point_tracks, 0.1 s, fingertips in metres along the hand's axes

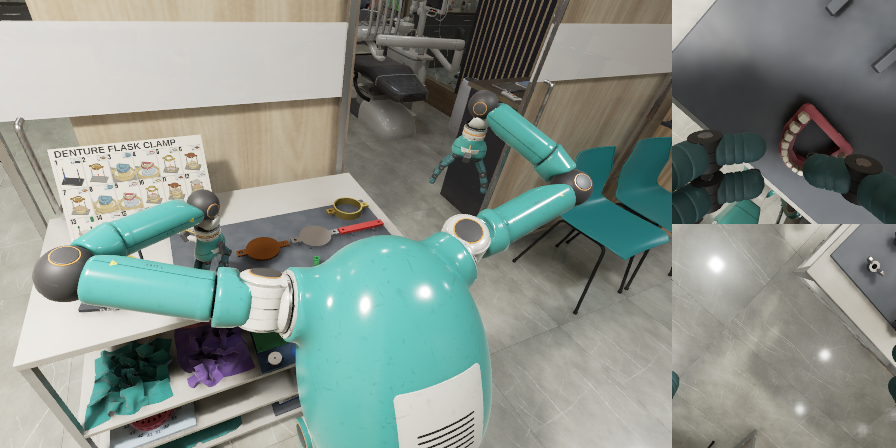R 361 -122 1099, -7 79 61, -94 -25 21, 126, tips 0 -75 146, 12 74 147, -12 74 147. L -322 141 993, -8 79 61, 39 -54 75, 20, tips 0 19 130, 12 -18 131, -12 -18 131. Base. Camera 810, 8 -79 -61
0: (469.1, 144.6, 1.026)
1: (482.6, 187.6, 1.084)
2: (432.5, 176.2, 1.114)
3 thumb: (0.000, -0.075, 0.146)
4 index: (0.012, 0.074, 0.147)
5 middle: (-0.012, 0.074, 0.147)
10: (208.7, 241.8, 0.920)
11: (219.1, 271.1, 1.008)
12: (209.7, 280.7, 0.978)
13 thumb: (0.000, 0.019, 0.130)
14 index: (0.012, -0.018, 0.131)
15 middle: (-0.012, -0.018, 0.131)
base: (0.000, 0.000, 0.000)

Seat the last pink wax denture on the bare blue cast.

0: (469.2, 144.6, 1.026)
1: (482.6, 187.6, 1.084)
2: (432.5, 176.2, 1.114)
10: (209.7, 243.5, 0.924)
11: (219.9, 272.6, 1.012)
12: (210.9, 282.3, 0.982)
